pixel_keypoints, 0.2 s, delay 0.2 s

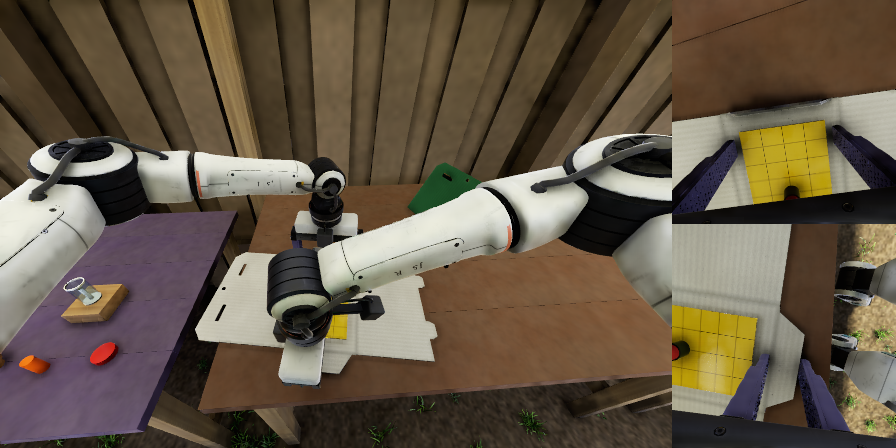R -37 248 414, 1 72 70, -8 70 -71, 39. L -19 113 575, 0 76 65, 100 5 -6, 126. Base. Head 9 40. Camera 470, 0 -77 -64

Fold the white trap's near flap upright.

R474650499482662500478710513 L490522520520574516464568516 B500500500
